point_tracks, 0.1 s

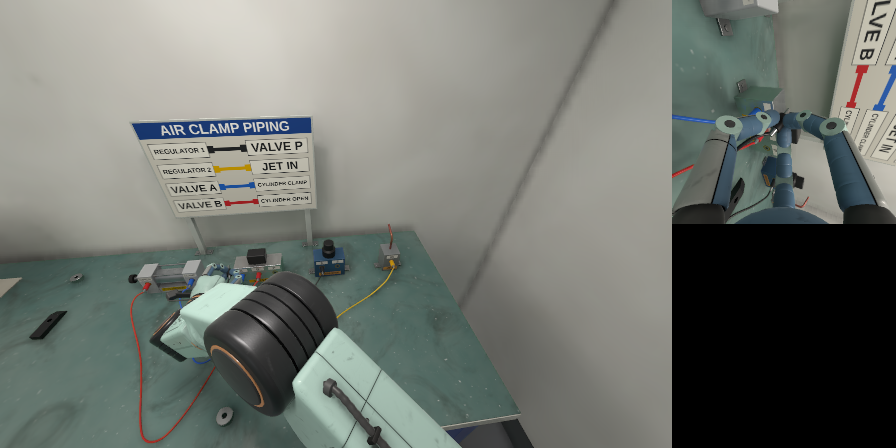R -315 140 731, -6 -29 95, 52 -82 -22, 8, tips 0 -14 146, 7 4 143, -12 7 146. Base. Head -7 38. Camera 1522, 0 -79 -61
0: (208.1, 295.2, 0.616)
1: (223.6, 275.5, 0.734)
2: (227.8, 267.8, 0.727)
3: (0.000, -0.014, 0.146)
4: (0.007, 0.004, 0.143)
5: (-0.012, 0.007, 0.146)
base: (0.000, 0.000, 0.000)
head: (-0.129, 0.655)

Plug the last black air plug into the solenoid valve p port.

0: (206.2, 286.6, 0.646)
1: (225.5, 267.2, 0.763)
2: (228.3, 262.2, 0.757)
3: (0.001, -0.009, 0.143)
4: (0.007, 0.003, 0.142)
5: (-0.008, 0.001, 0.143)
